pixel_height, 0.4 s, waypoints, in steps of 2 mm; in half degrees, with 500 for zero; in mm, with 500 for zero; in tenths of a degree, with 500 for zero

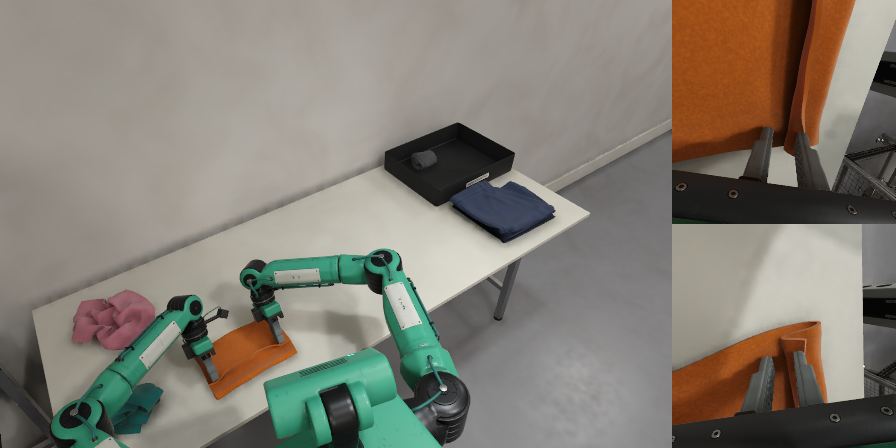R -207 1158 839, 27 87 -41, 48 -49 -73, 21. L -379 1157 720, 26 88 -40, 49 -48 -73, 23. Base. Camera 2039, -2 65 76, 100 3 0

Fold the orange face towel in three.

R274332440512500509503 L209367441513500508500
